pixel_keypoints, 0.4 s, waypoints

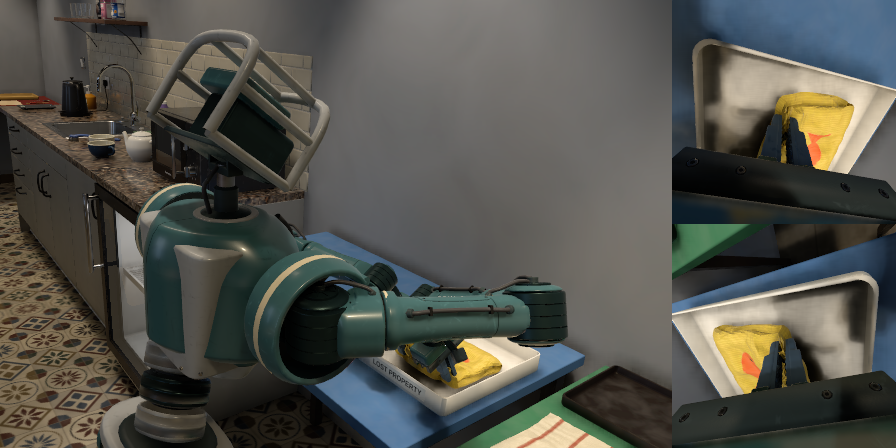R 236 312 1238, 32 77 56, -73 58 -37, 7. L 155 278 1337, 32 77 56, 72 -58 38, 7. Base. Camera 1507, 5 -95 -31

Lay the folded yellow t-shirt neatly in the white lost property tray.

R599664503614718500606727501 L555627502570679500564687501 B500500500
